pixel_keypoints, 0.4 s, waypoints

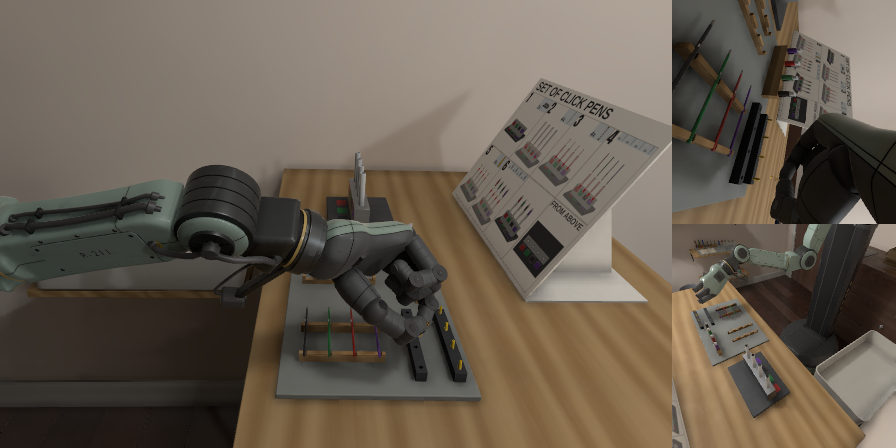R 105 114 524, 69 72 -8, 53 -42 73, 0, tips 22 47 128, 25 63 131, 8 53 76, -13 50 68. Camera 1225, 3 -90 -43

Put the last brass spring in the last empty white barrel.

R506470620572575616580560619t501505497i501495497m500500499r500500500
